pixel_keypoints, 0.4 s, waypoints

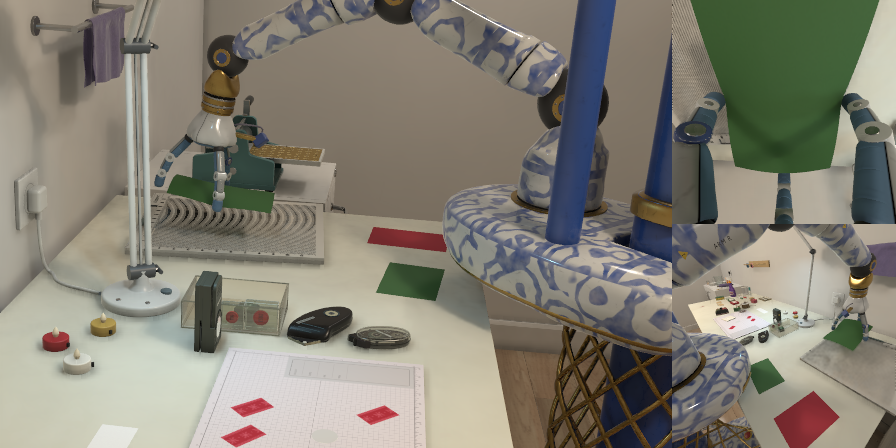R -251 -67 1814, -24 92 30, -47 17 -87, 140, tips 0 -79 148, 67 40 148, -65 38 149. Camera 632, 6 -95 -32

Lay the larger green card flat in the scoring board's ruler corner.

R377357501387441500339458502t500502501i498498501m500500500
